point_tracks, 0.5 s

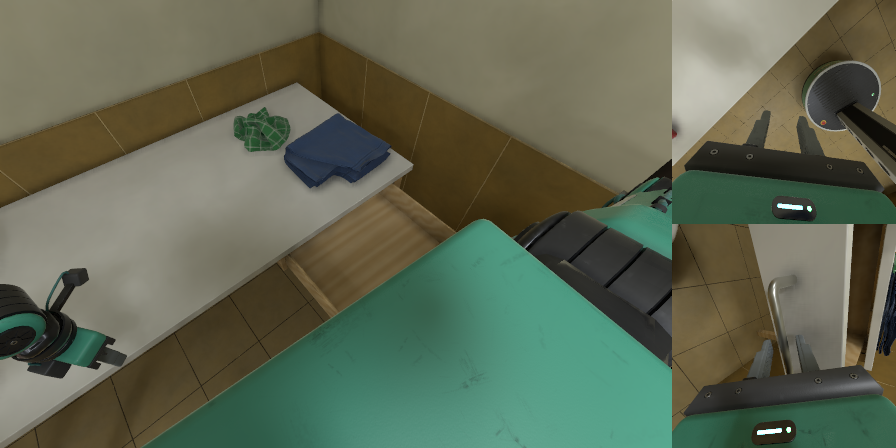R 274 240 853, -49 -11 86, -40 -85 -34, 35. L -418 240 534, 0 57 82, 98 17 -12, 40. Base. Head -34 54. Camera 1538, 0 -58 -82
0: (465.7, 322.6, 0.750)
1: (432.3, 312.8, 0.863)
2: (426.7, 298.6, 0.844)
10: (53.2, 338.5, 0.436)
11: (119.6, 358.9, 0.530)
12: (90.3, 351.6, 0.537)
base: (0.000, 0.000, 0.000)
head: (-0.600, 0.951)

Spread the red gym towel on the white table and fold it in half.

0: (486.6, 322.7, 0.682)
1: (448.8, 315.0, 0.795)
2: (441.9, 299.1, 0.780)
10: (53.1, 338.6, 0.435)
11: (119.6, 359.1, 0.530)
12: (90.3, 351.8, 0.537)
head: (-0.598, 0.952)
